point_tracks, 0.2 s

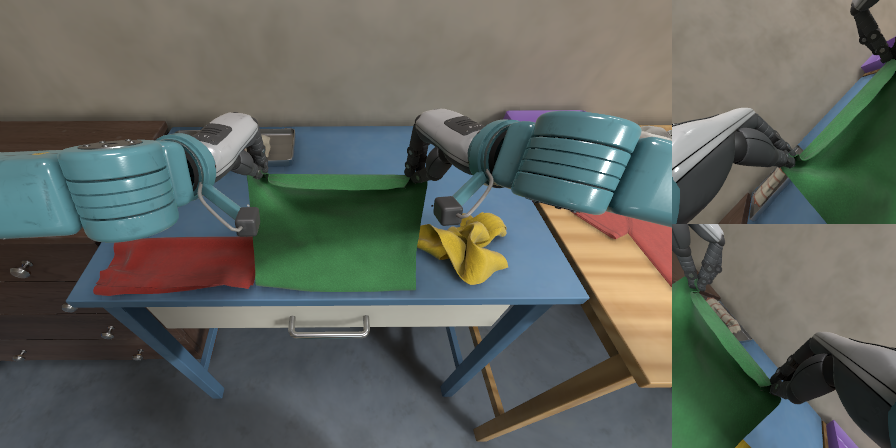R 114 -79 456, -13 31 94, -29 -92 27, 0, tips 14 38 125, 22 47 124, 3 47 126. L -113 -79 456, 10 24 97, -19 96 -22, 0, tips 13 -44 125, 20 -52 126, 5 -53 127. Base. Head 0 49. Camera 1269, 0 -66 -75
0: (454.4, 116.0, 0.343)
1: (416.5, 174.6, 0.453)
2: (411.6, 162.6, 0.458)
3: (0.014, 0.038, 0.125)
4: (0.022, 0.047, 0.124)
5: (0.003, 0.047, 0.126)
10: (219.9, 123.5, 0.340)
11: (255.4, 175.2, 0.454)
12: (258.8, 162.5, 0.458)
13: (0.013, -0.044, 0.125)
14: (0.020, -0.052, 0.126)
15: (0.005, -0.053, 0.127)
base: (0.000, 0.000, 0.000)
head: (0.002, 0.850)

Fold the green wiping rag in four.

0: (445.6, 122.5, 0.370)
1: (411.8, 175.7, 0.481)
2: (407.3, 164.3, 0.486)
3: (0.017, 0.055, 0.119)
4: (0.020, 0.038, 0.121)
5: (0.004, 0.041, 0.123)
10: (228.4, 128.9, 0.367)
11: (260.0, 176.3, 0.481)
12: (263.1, 164.3, 0.485)
13: (0.017, -0.064, 0.118)
14: (0.020, -0.039, 0.121)
15: (0.005, -0.045, 0.122)
head: (0.002, 0.847)
